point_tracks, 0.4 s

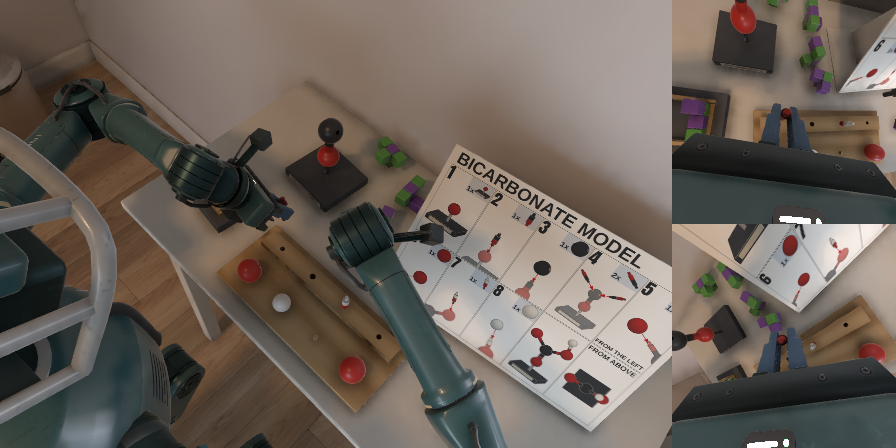R 63 47 778, 16 17 97, 34 92 -21, 11. L -91 -26 846, 47 21 86, 57 67 -47, 11. Base. Camera 839, 7 -53 -85
0: (367.8, 243.4, 0.661)
1: (372.0, 243.9, 0.781)
2: (379.0, 262.3, 0.775)
10: (236.5, 189.0, 0.744)
11: (286.3, 213.8, 0.839)
12: (276.9, 201.9, 0.854)
base: (0.000, 0.000, 0.000)

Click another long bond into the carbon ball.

0: (369.4, 198.9, 0.674)
1: (364.7, 199.1, 0.794)
2: (366.5, 211.8, 0.793)
10: (240.5, 145.9, 0.751)
11: (288.9, 178.1, 0.844)
12: (281.3, 173.5, 0.855)
